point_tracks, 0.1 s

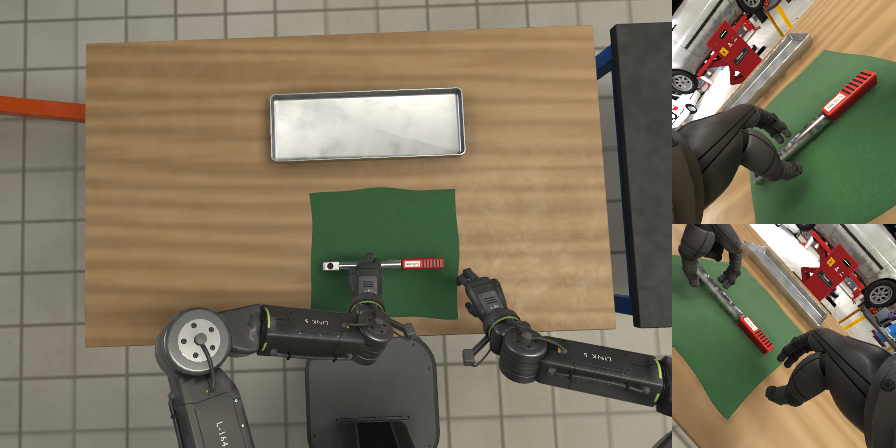R 262 141 993, -5 9 100, -25 -96 7, 35, tips 13 15 104, 20 63 105, 5 63 105, -8 33 56, -18 32 50. L 72 111 1020, 1 7 100, -4 100 -7, 36, tips 13 -15 105, 20 -63 106, 5 -63 105, -9 -35 53, -18 -33 48. Base. Camera 1939, -1 -8 -100
0: (485.8, 296.5, 0.874)
1: (468.6, 306.2, 0.991)
2: (461.1, 279.4, 0.995)
3: (0.013, 0.015, 0.104)
4: (0.020, 0.063, 0.105)
5: (0.005, 0.063, 0.105)
6: (-0.008, 0.033, 0.056)
7: (-0.018, 0.032, 0.050)
10: (373.9, 278.9, 0.900)
11: (369.5, 289.9, 1.018)
12: (370.4, 263.0, 1.022)
13: (0.013, -0.015, 0.105)
14: (0.020, -0.063, 0.106)
15: (0.005, -0.063, 0.105)
16: (-0.009, -0.035, 0.053)
17: (-0.018, -0.033, 0.048)
base: (0.000, 0.000, 0.000)

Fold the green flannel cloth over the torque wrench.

0: (462.9, 306.3, 0.891)
1: (450.7, 314.1, 1.008)
2: (443.4, 287.8, 1.012)
7: (-0.018, 0.032, 0.049)
10: (347.9, 300.8, 0.900)
11: (344.6, 309.8, 1.018)
12: (348.3, 282.9, 1.022)
14: (0.020, -0.064, 0.106)
16: (-0.009, -0.034, 0.054)
17: (-0.018, -0.033, 0.049)
